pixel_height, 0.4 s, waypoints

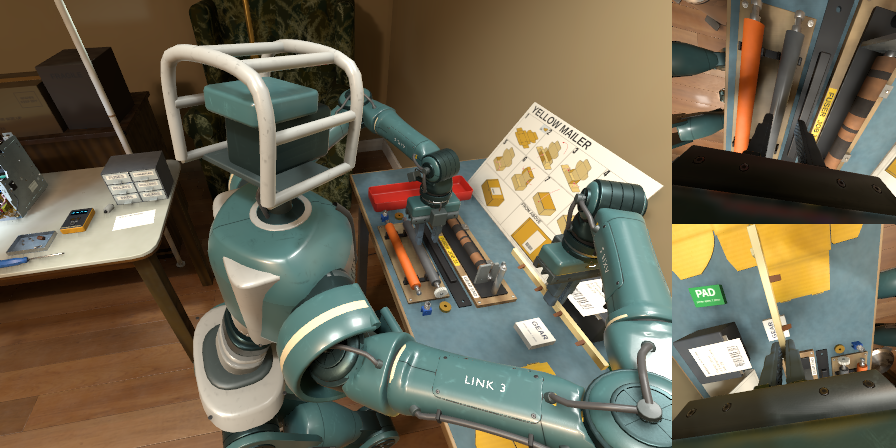R 374 521 389, 1 100 0, -98 1 -17, 7. L 207 610 639, 0 100 1, 98 0 18, 31. Base. Camera 679, -2 66 75, 100 3 0

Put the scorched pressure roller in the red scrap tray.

R554296157500500500494 L467229075500500501505
